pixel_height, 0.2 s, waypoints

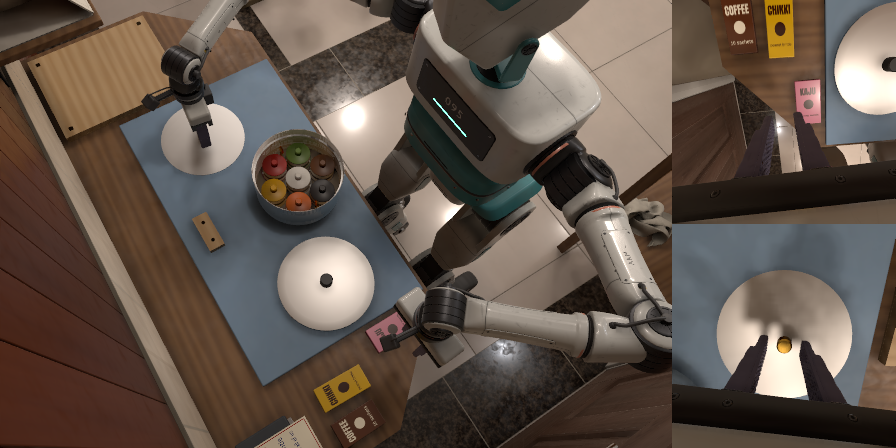R -249 1223 715, 0 100 0, -42 0 91, 46. L 214 1107 202, 0 100 0, -57 0 82, 28. Base. Camera 1259, 6 93 37, 100 -6 0

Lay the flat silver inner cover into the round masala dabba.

R201134027500500500460 L412341153
